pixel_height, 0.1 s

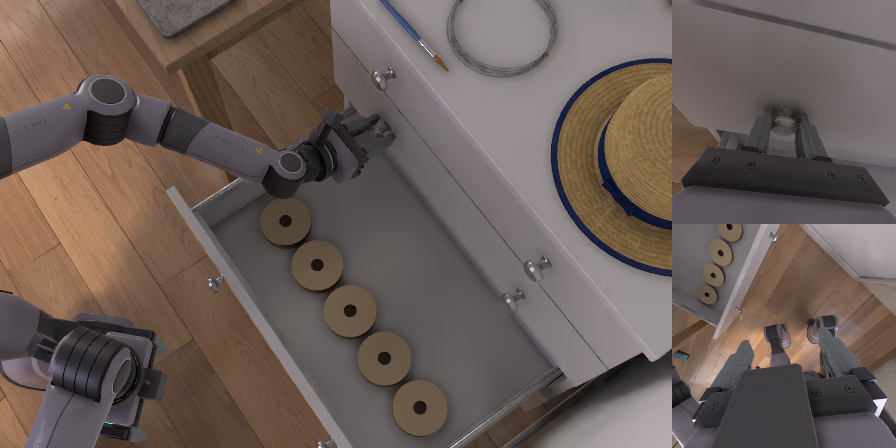R -264 1022 125, 0 100 0, -17 0 -98, 94. L 38 1294 594, 73 42 54, 59 1 -81, 34. Camera 1568, -3 95 31, 100 3 0

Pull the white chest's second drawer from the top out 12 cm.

R142390546500500500500 L369138274499501500490
